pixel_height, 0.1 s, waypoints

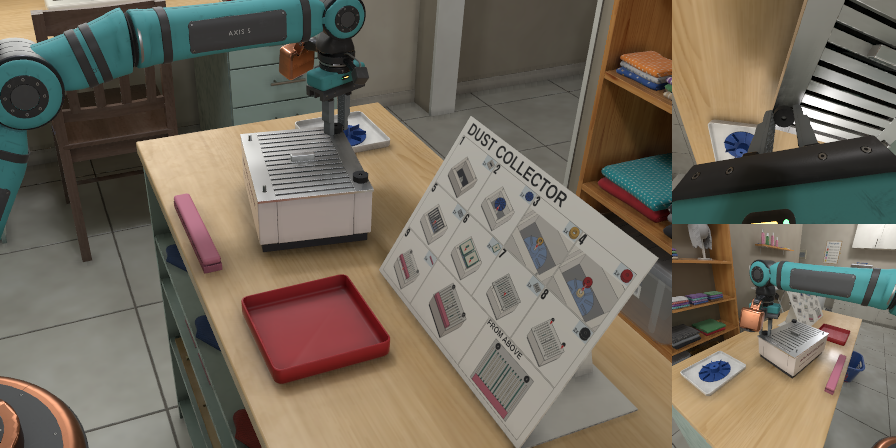R 3 646 1371, 0 100 0, -72 0 -69, 26. Camera 775, 0 54 84, 100 -1 0

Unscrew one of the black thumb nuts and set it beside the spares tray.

R335125129500445500510
